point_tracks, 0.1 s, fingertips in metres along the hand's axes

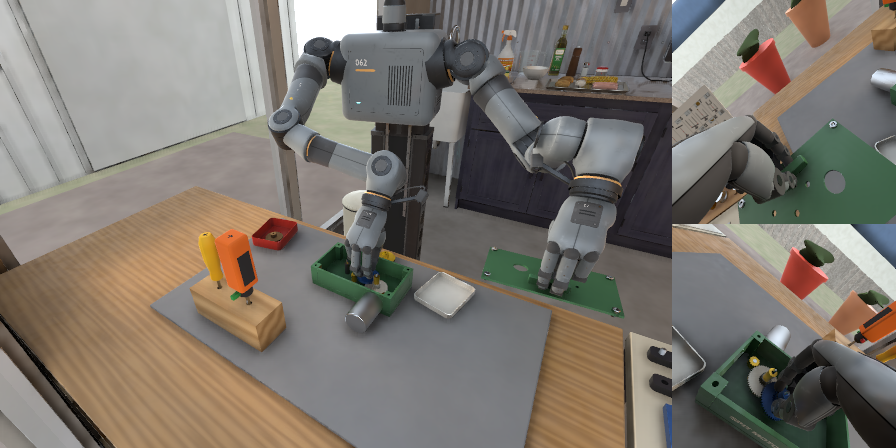R 74 100 770, 5 85 53, -56 46 -69, 8, tips 16 34 123, 25 60 124, 6 58 125, -14 43 56. L 347 89 560, 4 85 52, 56 -45 69, 6, tips 18 -37 124, 25 -60 124, 6 -58 124, -13 -38 60. Camera 548, -4 -85 -53
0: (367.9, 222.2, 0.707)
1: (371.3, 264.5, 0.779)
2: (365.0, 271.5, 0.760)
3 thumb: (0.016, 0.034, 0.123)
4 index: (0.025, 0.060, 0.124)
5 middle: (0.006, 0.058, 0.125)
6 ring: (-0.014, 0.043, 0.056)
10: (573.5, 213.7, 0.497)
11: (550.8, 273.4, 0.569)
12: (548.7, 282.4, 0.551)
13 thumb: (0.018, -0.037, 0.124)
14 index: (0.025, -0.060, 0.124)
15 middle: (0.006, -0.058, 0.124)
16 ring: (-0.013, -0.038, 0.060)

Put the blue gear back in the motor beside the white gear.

0: (367.7, 221.9, 0.707)
1: (371.3, 264.0, 0.781)
2: (364.6, 271.5, 0.760)
3 thumb: (0.016, 0.033, 0.123)
4 index: (0.025, 0.062, 0.124)
5 middle: (0.006, 0.060, 0.125)
10: (573.5, 213.0, 0.497)
11: (550.6, 273.8, 0.566)
12: (549.0, 280.8, 0.553)
13 thumb: (0.022, -0.066, 0.110)
14 index: (0.024, -0.046, 0.118)
15 middle: (0.006, -0.044, 0.117)
16 ring: (-0.013, -0.038, 0.059)
